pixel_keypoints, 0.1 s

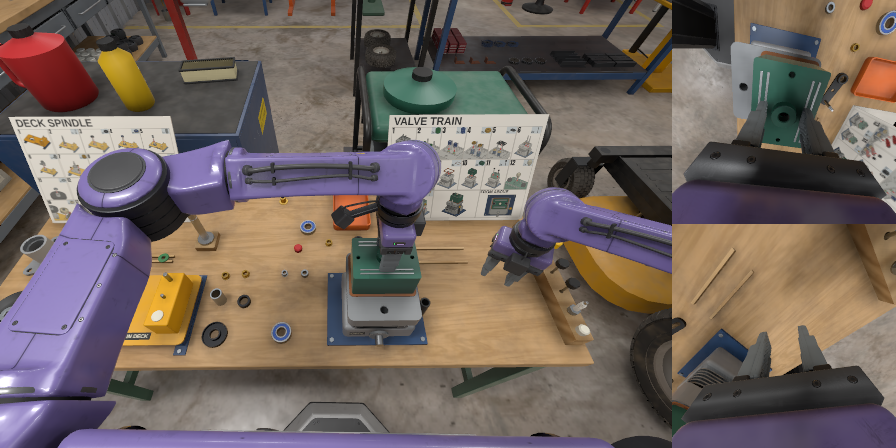R 355 109 648, 0 60 80, 87 39 -29, 40. L 95 55 558, 0 60 80, -1 -80 60, 46. Base. Camera 716, 0 -60 -80

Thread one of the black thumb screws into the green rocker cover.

R689528499 L559483499547520499551565499 B500500500
